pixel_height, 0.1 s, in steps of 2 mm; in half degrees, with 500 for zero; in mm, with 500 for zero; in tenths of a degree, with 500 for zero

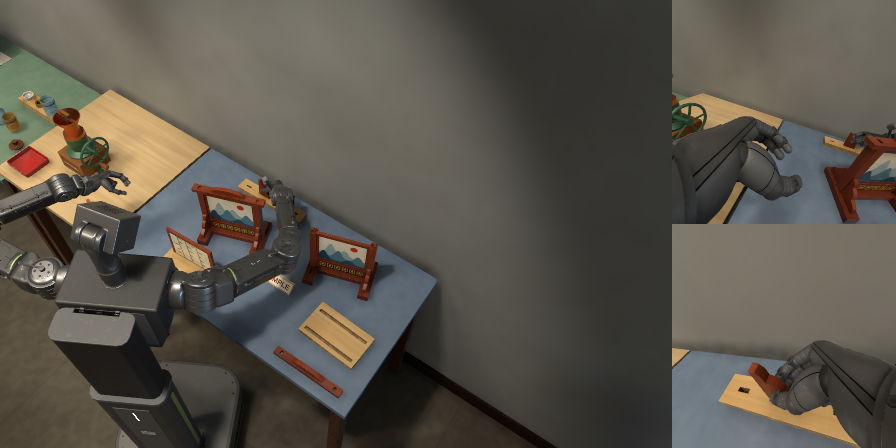R -209 1664 1375, -72 62 30, 55 24 80, 8, tips 13 29 105, 20 48 105, 5 50 106, -8 34 53, -18 33 48. L -647 1462 1198, 77 64 -2, 1 -4 -100, 29, tips 13 -19 104, 20 -60 105, 5 -60 105, -8 -34 55, -18 -33 50. Base. Camera 2523, 3 81 59, 100 -4 0

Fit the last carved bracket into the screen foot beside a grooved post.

R264187431500500500492t502521492i498491496m499489495r500500498l501500498 L124187531500500500501t500500500r500500499l500500500 B500500500
